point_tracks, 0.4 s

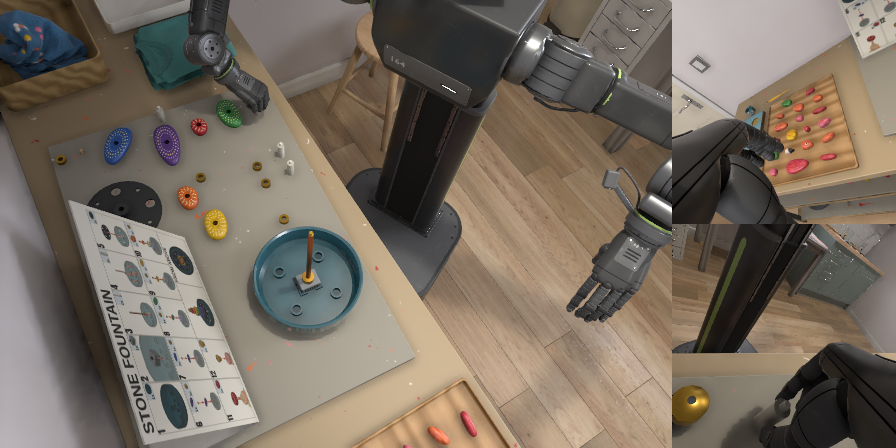R -195 -293 1307, -4 39 92, 96 28 -8, 11, tips 13 22 105, 13 55 106, 5 36 62, -8 34 55, -18 33 50. L 390 93 829, -7 47 88, 55 -71 43, 81, tips 13 10 103, 18 -89 104, 3 -90 105, -11 -90 102, -24 -88 86. Base. Camera 1068, 7 -47 -88
0: (250.1, 72.0, 1.196)
1: (249.5, 102.1, 1.308)
2: (261.6, 105.4, 1.305)
3: (0.013, 0.022, 0.105)
4: (0.013, 0.055, 0.106)
5: (0.005, 0.036, 0.062)
6: (-0.008, 0.034, 0.055)
7: (-0.018, 0.033, 0.050)
10: (628.1, 249.9, 0.723)
11: (596.4, 258.8, 0.850)
12: (573.6, 308.1, 0.807)
13: (0.013, 0.010, 0.103)
14: (0.018, -0.089, 0.104)
15: (0.003, -0.090, 0.105)
16: (-0.011, -0.090, 0.102)
17: (-0.024, -0.088, 0.086)
base: (0.000, 0.000, 0.000)

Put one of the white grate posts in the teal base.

0: (250.4, 73.3, 1.200)
1: (251.9, 103.8, 1.311)
2: (259.5, 106.0, 1.310)
3: (0.013, 0.029, 0.104)
4: (0.014, 0.046, 0.106)
10: (628.2, 249.8, 0.723)
11: (596.4, 258.8, 0.850)
12: (573.6, 308.1, 0.807)
